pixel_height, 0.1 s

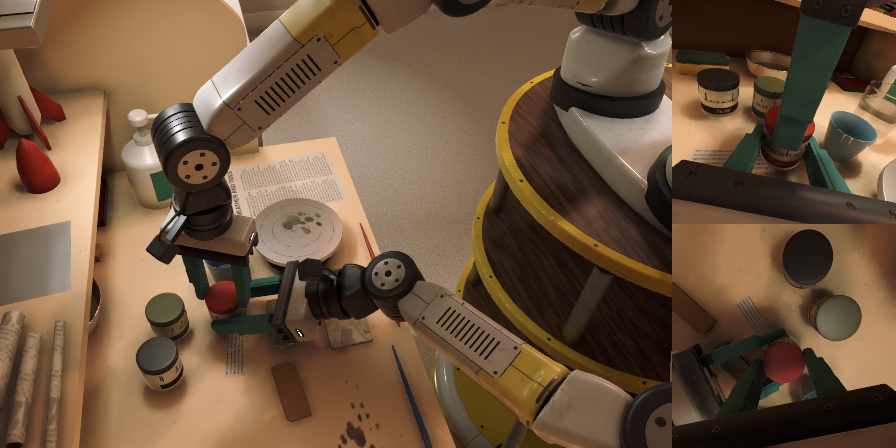R -155 645 494, 0 100 0, -97 0 22, 52. L -154 685 493, -92 38 13, 13 -1 99, 50. Camera 706, 1 71 70, 100 -1 0

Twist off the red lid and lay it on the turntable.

R222291061499450500490 L227309021500502500490
